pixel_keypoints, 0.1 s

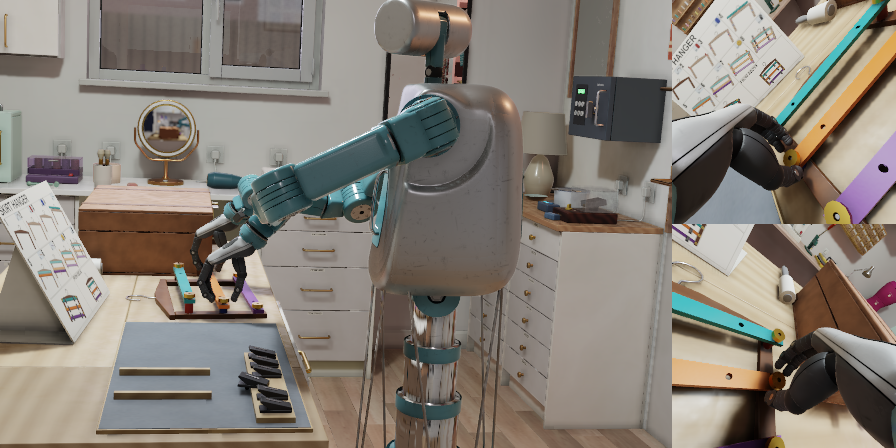R -319 105 2336, -5 99 16, -95 -10 29, 33, tips 15 23 124, 24 71 125, 6 71 125. L -247 157 2031, -5 99 15, 100 4 6, 32, tips 16 -24 124, 24 -71 125, 6 -71 125. Base. Camera 530, 5 -99 -15

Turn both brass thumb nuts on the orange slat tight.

R375491501385561506361561495t500500500i500500500m500500500 L389525500399604507374606493t500500500i500500500m501500500 B500500500
